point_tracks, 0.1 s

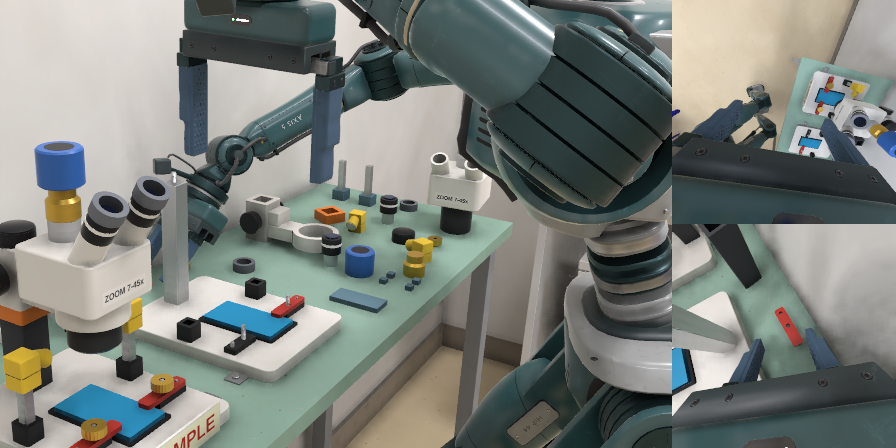R -271 68 1296, -51 84 -19, -70 -28 66, 58. L -64 -58 691, -5 93 35, -87 -21 44, 110. Base. Camera 541, 4 -94 -35
0: (197.9, 201.7, 1.319)
1: (170.0, 276.5, 1.271)
2: (140.7, 260.4, 1.322)
10: (258.4, -2.1, 0.649)
11: (190.8, 137.6, 0.719)
12: (325.9, 166.2, 0.662)
base: (0.000, 0.000, 0.000)

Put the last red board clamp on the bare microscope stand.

0: (192.3, 210.0, 1.316)
1: (164.1, 285.3, 1.268)
2: (135.0, 268.8, 1.319)
10: (258.0, -1.9, 0.648)
11: (190.4, 137.8, 0.719)
12: (325.5, 166.4, 0.662)
